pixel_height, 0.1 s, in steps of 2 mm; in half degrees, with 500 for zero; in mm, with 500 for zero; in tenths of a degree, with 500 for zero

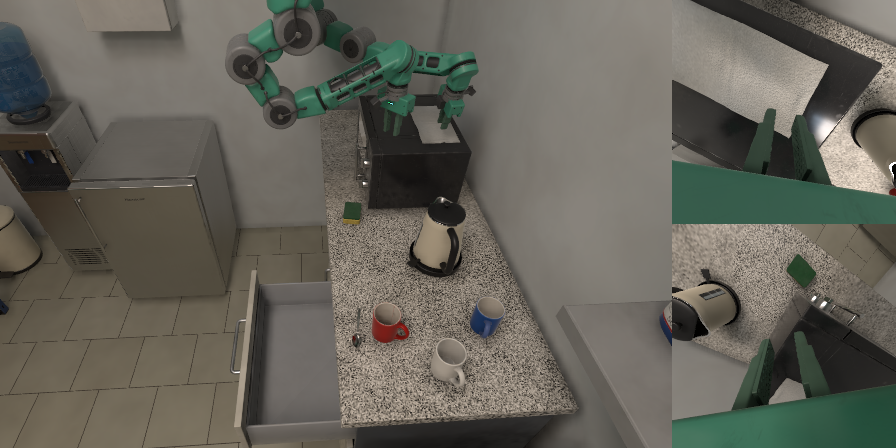R 189 681 1159, -1 100 0, -75 -1 66, 28. L 388 725 1288, -4 97 24, 19 24 -95, 22. Base. Camera 1953, 1 69 73, 100 -1 0

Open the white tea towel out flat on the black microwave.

R405132638500476499500 L440118622479482495500 B500500500
